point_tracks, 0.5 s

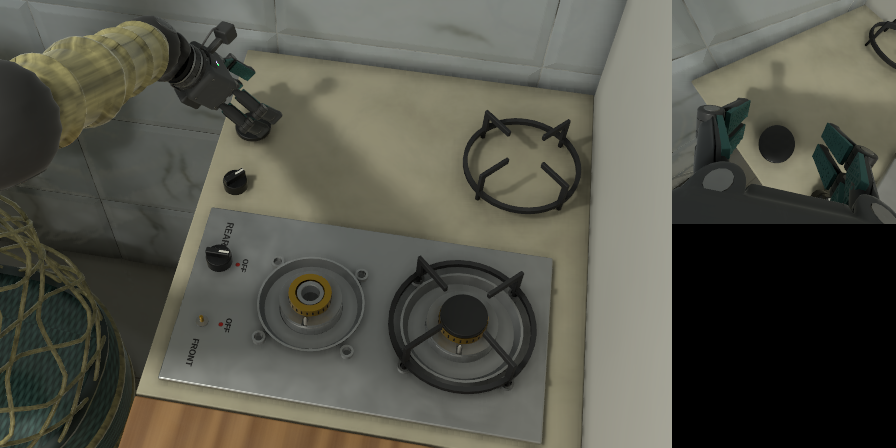R -129 -194 1451, 56 21 80, 45 74 -50, 90. Camera 1156, 0 -56 -83
0: (201.6, 74.1, 1.355)
1: (238.8, 76.9, 1.479)
2: (267.4, 123.8, 1.423)

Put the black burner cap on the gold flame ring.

0: (203.2, 77.6, 1.360)
1: (239.5, 79.8, 1.485)
2: (268.8, 126.5, 1.429)
